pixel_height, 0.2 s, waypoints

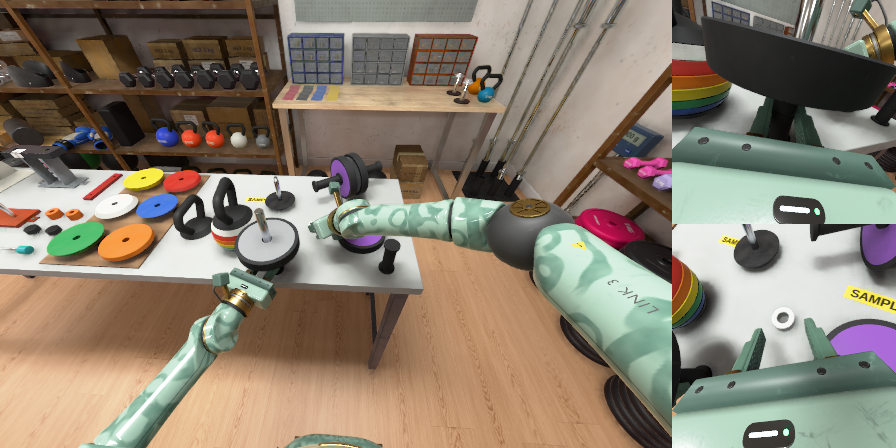R -44 490 494, -42 67 61, 82 -1 57, 55. L -164 494 372, 40 -1 92, 92 1 -40, 29. Base. Head 4 45. Camera 546, 0 71 71, 100 0 0

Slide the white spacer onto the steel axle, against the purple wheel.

R319222051500500500500 L272258049499500500472
